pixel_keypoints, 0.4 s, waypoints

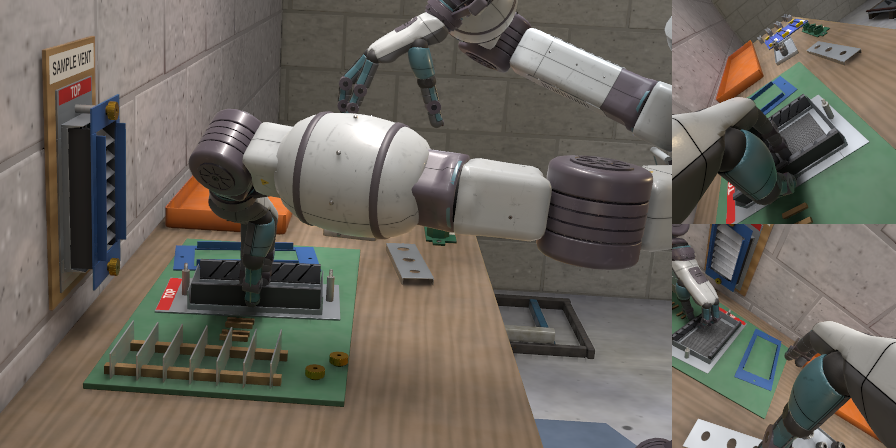R 91 -177 1620, -5 96 26, -100 -6 2, 119, tips 21 -14 152, 30 130 154, 6 130 155. L -115 90 1414, -4 95 29, -4 29 -96, 20, tips 21 -38 153, 29 -78 154, 6 -78 155. Base. Camera 512, 5 -96 -26

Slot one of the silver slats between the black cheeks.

R560225500 L415420481412551484413539480t501496500i500502500m500502500
